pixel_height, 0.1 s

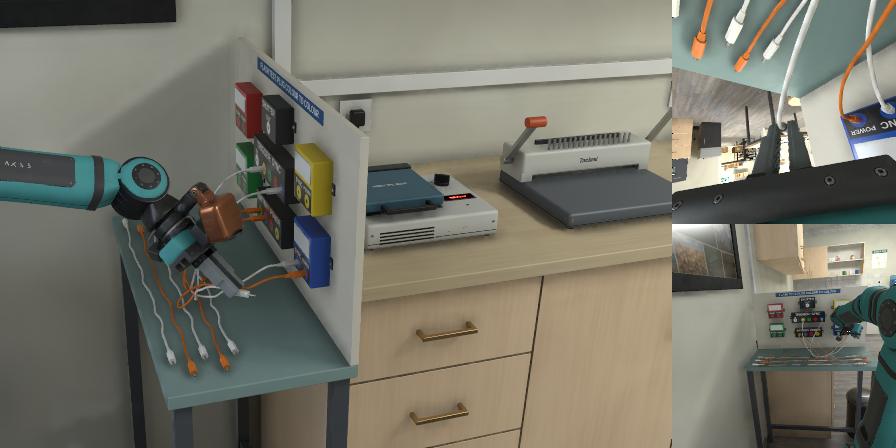R -150 671 1272, 71 65 -27, 36 0 93, 11. Base. Camera 797, 1 40 92, 100 -3 0

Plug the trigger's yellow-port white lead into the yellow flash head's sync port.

R222254179500480499491 B500500500
